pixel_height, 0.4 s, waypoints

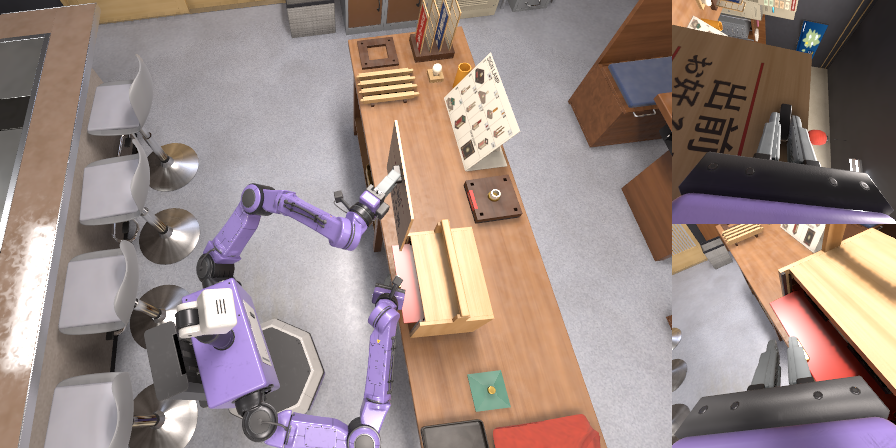R 136 1329 383, 21 64 74, 97 -2 -26, 16. L 119 966 563, 64 -3 77, 1 -100 -4, 16. Base. Camera 1602, -4 91 41, 100 4 0

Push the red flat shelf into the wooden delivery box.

R383279249505563497500 L392177636500500500485 B500500500
